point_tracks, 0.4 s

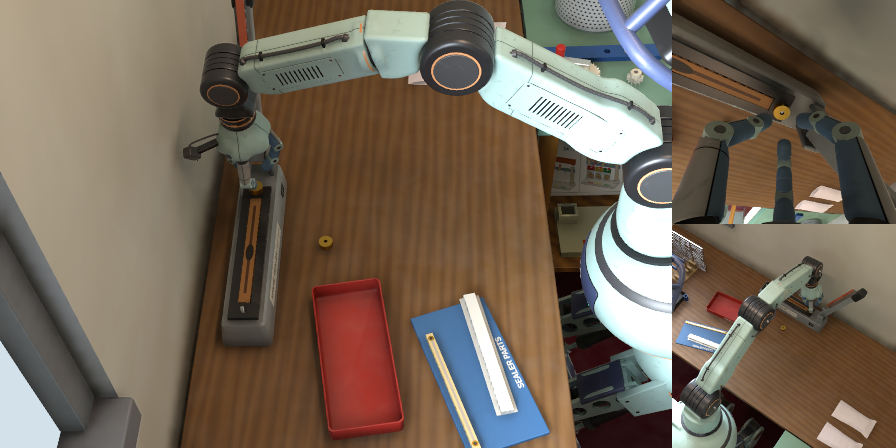R -143 -92 1626, 8 51 85, 5 -86 51, 32, tips 0 -24 147, 21 12 147, -20 12 147. Base. Camera 1317, -8 -63 -77
0: (240.3, 127.7, 1.523)
1: (250.6, 182.1, 1.612)
2: (253.5, 157.2, 1.639)
3: (0.000, -0.024, 0.147)
4: (0.021, 0.012, 0.147)
5: (-0.020, 0.012, 0.147)
base: (0.000, 0.000, 0.000)

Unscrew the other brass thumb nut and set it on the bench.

0: (240.7, 131.3, 1.530)
1: (250.5, 185.2, 1.619)
2: (253.7, 160.3, 1.646)
3: (0.000, -0.025, 0.147)
4: (0.021, 0.013, 0.147)
